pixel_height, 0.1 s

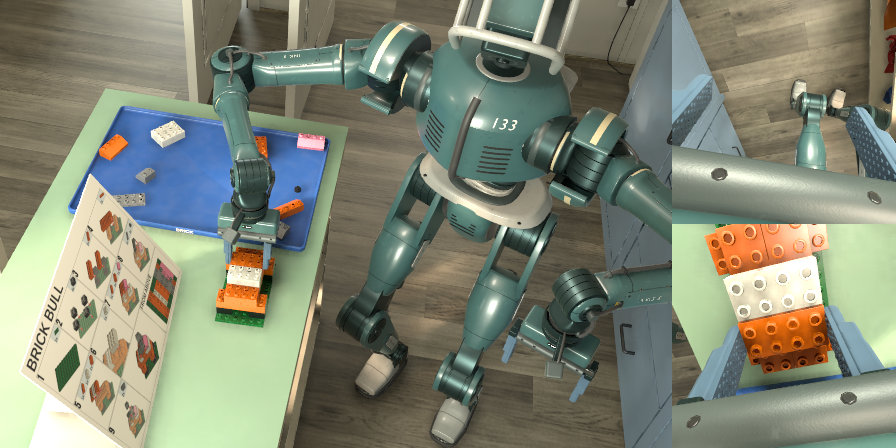R -80 1247 1038, -2 99 -10, -99 -1 11, 63. L 417 1114 718, 0 100 0, -83 0 56, 110. Base. Camera 1335, 6 74 68, 100 -8 0

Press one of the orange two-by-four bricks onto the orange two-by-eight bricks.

R247261078500500500490 L540373220 B500500500
